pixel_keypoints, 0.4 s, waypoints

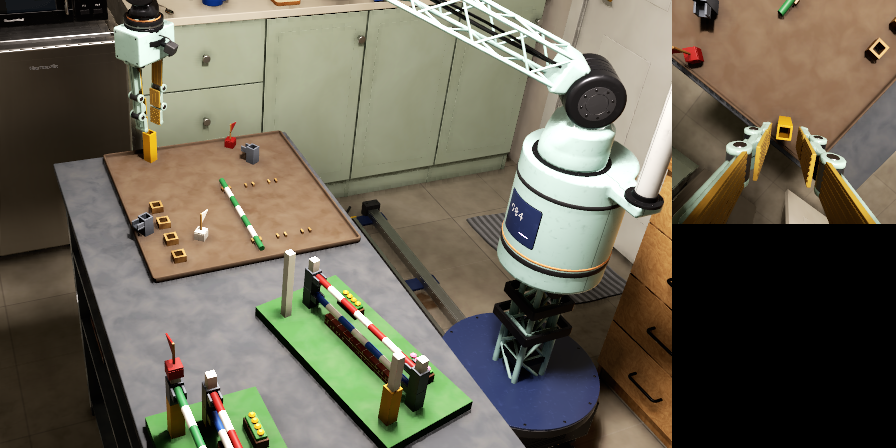R -459 -261 2031, -8 82 57, -55 44 -71, 38. Base. Camera 1122, 9 -81 -58

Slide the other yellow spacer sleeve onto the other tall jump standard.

R312308516322365516305378516 B500500500
